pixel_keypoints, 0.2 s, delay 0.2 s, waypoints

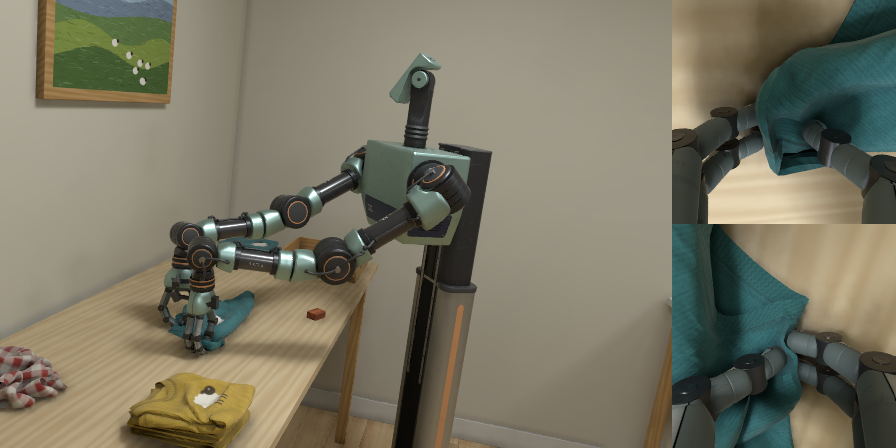R -421 262 1676, -10 99 6, -99 -10 -9, 0, tips 0 -7 139, 12 10 142, -12 11 142. L -328 295 1546, -6 96 27, 32 -24 92, 27, tips 0 23 145, 12 -22 146, -12 -22 146. Base. Camera 646, 12 -97 -19

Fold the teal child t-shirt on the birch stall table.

R348581501347647501339647501t500503501i500495500m500495500 L366612500370674496366681510t500484495i500512497m500513496 B500500500
